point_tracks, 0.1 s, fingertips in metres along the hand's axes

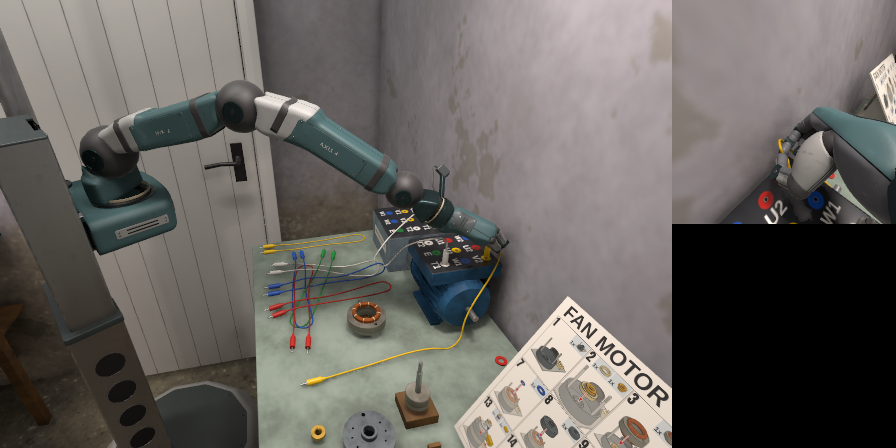R 337 41 850, 61 39 69, 59 36 -72, 0, tips 18 36 106, 19 50 108, 6 43 70. Base. Camera 657, -3 -87 -49
0: (470.8, 220.1, 0.768)
1: (487.6, 240.0, 0.858)
2: (495.8, 243.7, 0.843)
3 thumb: (0.018, 0.036, 0.106)
4 index: (0.019, 0.050, 0.108)
5 middle: (0.006, 0.043, 0.070)
base: (0.000, 0.000, 0.000)

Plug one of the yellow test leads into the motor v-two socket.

0: (469.6, 221.6, 0.769)
1: (486.5, 241.5, 0.859)
2: (494.7, 245.2, 0.844)
3 thumb: (0.019, 0.049, 0.099)
4 index: (0.021, 0.039, 0.100)
5 middle: (0.006, 0.043, 0.067)
base: (0.000, 0.000, 0.001)
